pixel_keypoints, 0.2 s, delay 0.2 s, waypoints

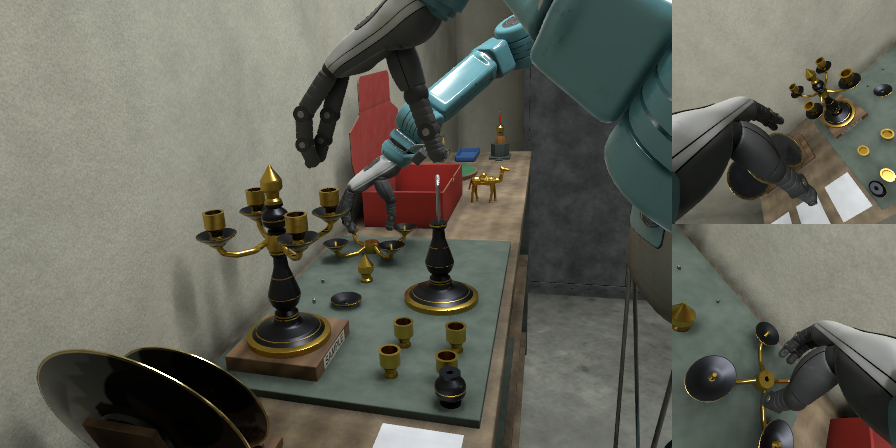R 67 1 1117, 9 95 30, -98 3 18, 59, tips 15 10 124, 22 84 126, 4 83 125. L 36 -70 536, 8 95 30, 94 2 -34, 96, tips 15 12 123, 21 -106 124, 4 -106 125. Camera 408, -8 -95 -30

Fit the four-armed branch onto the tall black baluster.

R529426506550513507517515505t501507500i500495500m500495500 L528189502
